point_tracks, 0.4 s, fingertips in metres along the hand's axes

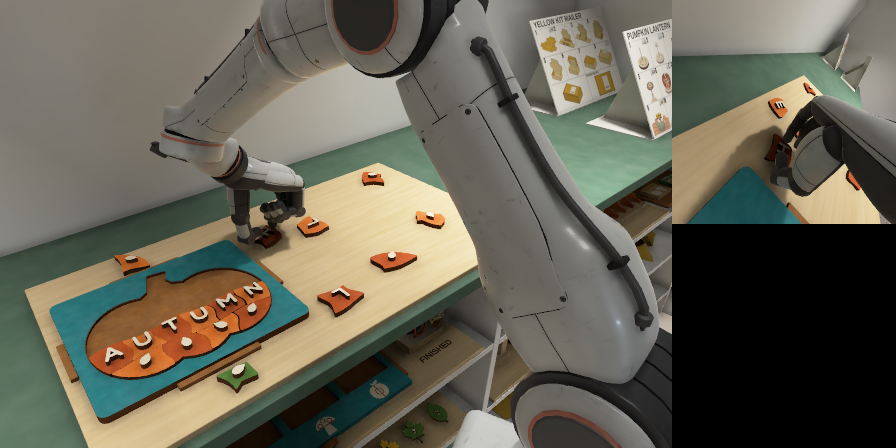R -130 18 948, 5 84 54, 56 -48 68, 10, tips 25 44 154, 25 89 157, 9 62 105, -14 57 94, -30 55 84. Base. Camera 1313, -3 -86 -50
0: (257.4, 176.3, 0.883)
1: (260.9, 236.6, 0.938)
2: (271.4, 228.7, 0.958)
3 thumb: (0.025, 0.044, 0.154)
4 index: (0.025, 0.089, 0.157)
5 middle: (0.009, 0.062, 0.105)
6 ring: (-0.014, 0.057, 0.094)
7 little: (-0.030, 0.055, 0.084)
base: (0.000, 0.000, 0.000)

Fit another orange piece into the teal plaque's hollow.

0: (257.4, 176.3, 0.883)
1: (262.7, 235.3, 0.941)
2: (269.7, 230.0, 0.955)
3 thumb: (0.025, 0.050, 0.154)
4 index: (0.026, 0.081, 0.157)
5 middle: (0.008, 0.062, 0.105)
6 ring: (-0.014, 0.058, 0.094)
7 little: (-0.030, 0.056, 0.084)
